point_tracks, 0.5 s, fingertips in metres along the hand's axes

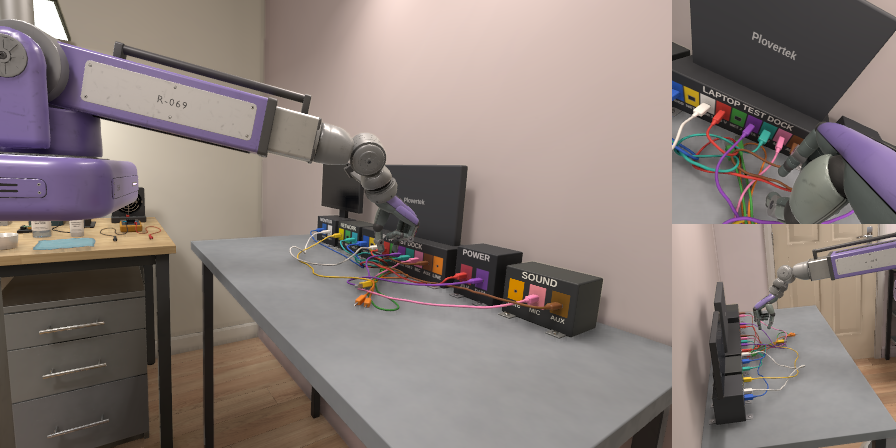R 119 51 800, -17 93 33, 91 3 40, 6, tips 15 30 122, 15 66 123, 6 36 86, -8 32 78, -18 32 70. Base. Camera 248, 5 -99 -14
0: (400.4, 194.7, 0.760)
1: (382.8, 245.6, 0.795)
2: (392.8, 245.6, 0.806)
3 thumb: (0.015, 0.030, 0.122)
4 index: (0.015, 0.066, 0.123)
5 middle: (0.006, 0.036, 0.086)
6 ring: (-0.008, 0.032, 0.078)
7 little: (-0.018, 0.032, 0.070)
base: (0.000, 0.000, 0.000)

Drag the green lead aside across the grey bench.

0: (418.5, 196.7, 0.713)
1: (399.0, 252.1, 0.738)
2: (407.7, 251.4, 0.754)
6 ring: (-0.008, 0.031, 0.077)
